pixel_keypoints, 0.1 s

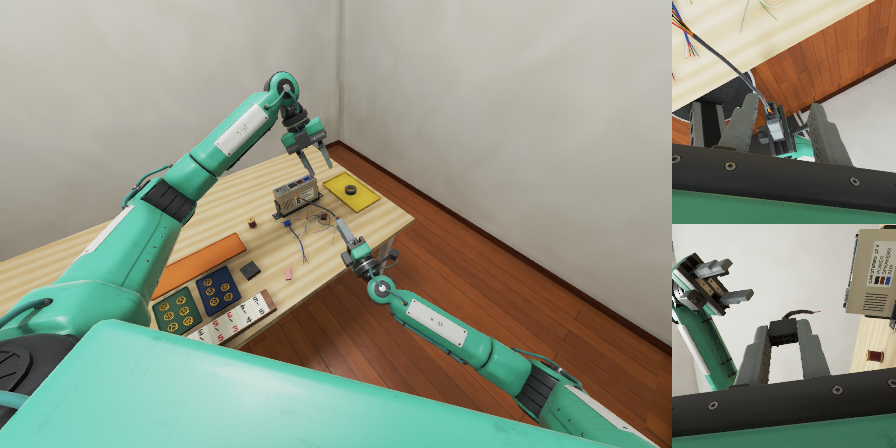R 14 5 648, -48 -79 38, 4 42 91, 25. L -45 -162 644, 41 74 54, 91 -35 -21, 46. Camera 685, 0 -66 -75

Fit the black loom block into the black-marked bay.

R525552503505496512503501477 L463355495494408489473423490
